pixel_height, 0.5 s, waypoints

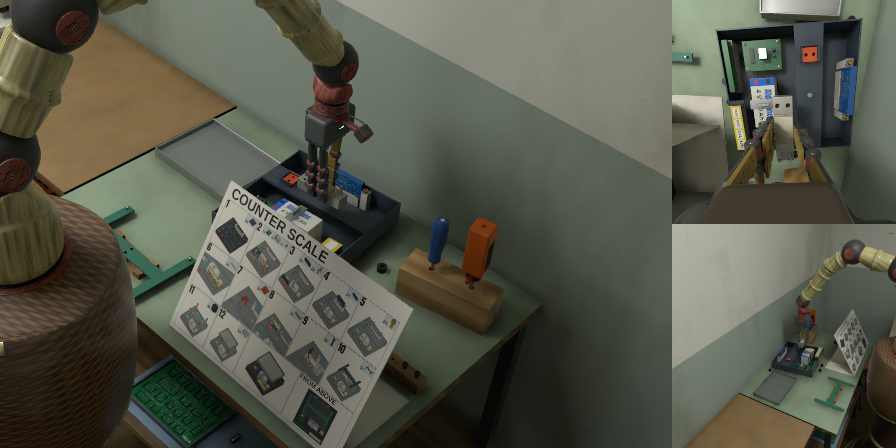R 69 1211 1491, 0 100 -1, 62 1 78, 27. Base. Camera 1367, 5 66 75, 100 -8 0

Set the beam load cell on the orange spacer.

R309170115501499500492 B500500500
